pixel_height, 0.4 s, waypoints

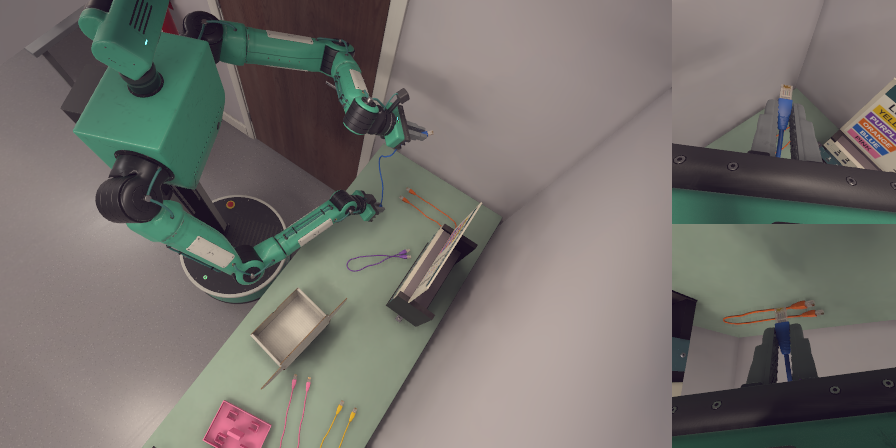R 216 1295 562, 70 68 24, -46 18 87, 13. L 272 887 611, 86 50 12, 13 0 -99, 12. Base. Camera 1396, 4 93 36, 100 -4 0

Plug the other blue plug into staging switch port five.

R380210110487492502488 L420132509500500500488 B500500500
